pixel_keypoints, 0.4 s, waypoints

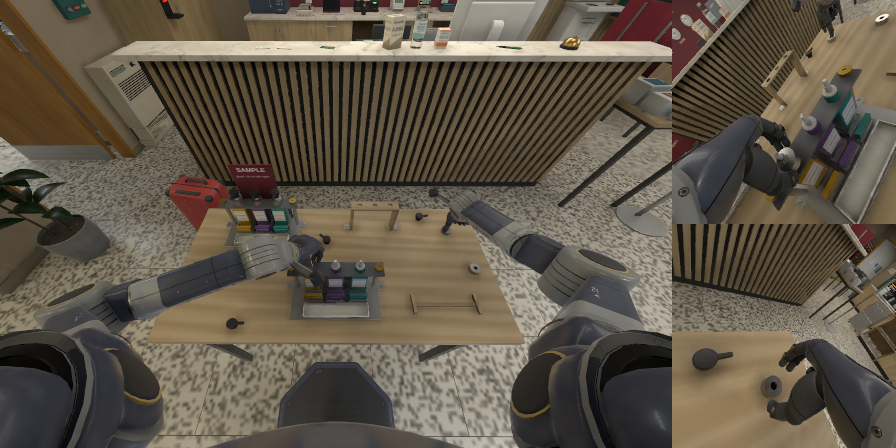R 434 3 854, -1 61 79, 71 -56 44, 54, tips 15 12 124, 24 81 125, 6 81 125, -10 40 66, -21 39 59. L -70 115 632, 1 61 79, -47 70 -54, 36, tips 15 -21 125, 23 -73 125, 7 -72 125, -10 -40 65, -21 -40 59. Base. Head 0 52. Camera 721, 0 -61 -79

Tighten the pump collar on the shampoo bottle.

R626468501t500500500i500500500r500500499l499500499 L470524501478574496471546506t500500500i500500500m500500500r500500501l500501501 B500500500
